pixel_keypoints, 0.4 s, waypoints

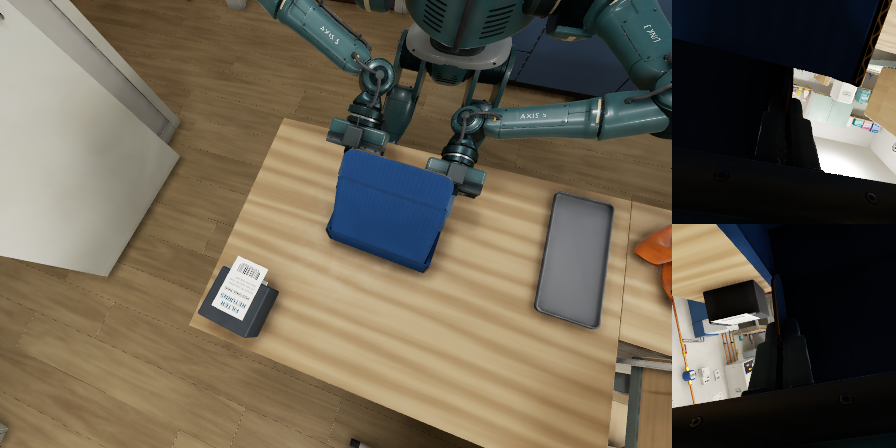R 16 -80 647, -29 92 26, 91 35 -23, 2. L 200 0 625, -32 95 -4, 93 31 -19, 2. Base. Camera 1583, -11 -31 -94

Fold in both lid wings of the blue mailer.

R525354527505438512512442515 L620418523603500515595496514 B500500500
